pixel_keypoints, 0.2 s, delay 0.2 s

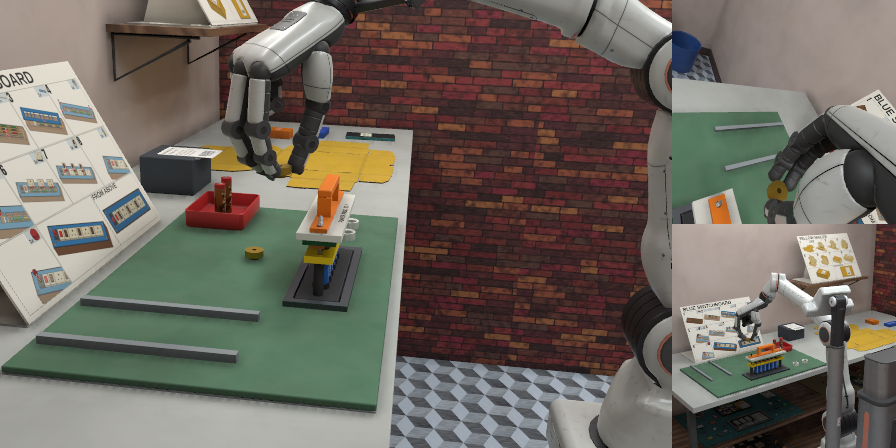R -68 -79 842, -6 95 31, -81 13 -57, 20, tips 21 44 176, 34 85 178, 9 86 178, -14 60 80, -31 59 72. Base. Camera 368, 4 -95 -30

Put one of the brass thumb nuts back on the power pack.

R488283480491430477477435483t501507498i499496499m500497499r500501500l501499501
